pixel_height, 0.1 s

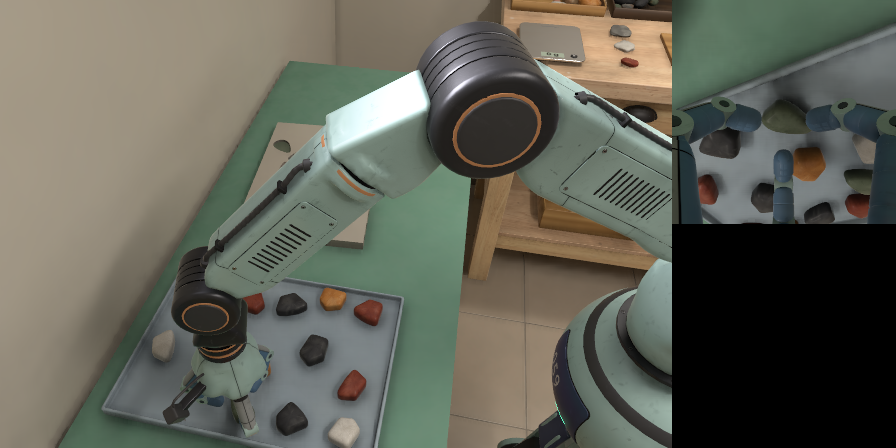R -147 728 398, 0 100 1, -43 0 90, 40, tips 0 -28 132, 24 14 133, -25 14 133. Base. Camera 765, -1 69 72, 100 1 0

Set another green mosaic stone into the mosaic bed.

R240409022500501500499t500500500i500500500m500500500
